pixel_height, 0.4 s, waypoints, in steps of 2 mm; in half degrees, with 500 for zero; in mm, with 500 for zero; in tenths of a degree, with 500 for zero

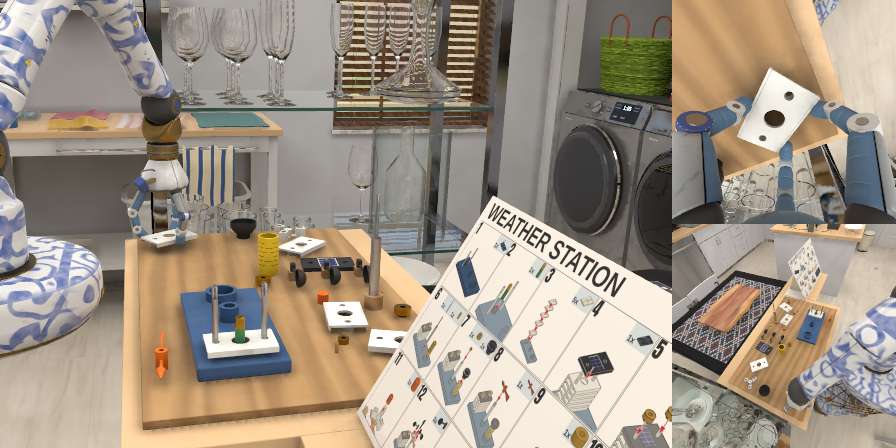R -322 419 1413, 0 100 0, -72 0 70, 68, tips 0 -47 147, 33 22 146, -32 22 146. Base. Camera 1336, 1 27 96, 100 -3 0

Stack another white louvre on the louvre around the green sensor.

R171217483500508500485t500512498i496493499m505490498 B500500500
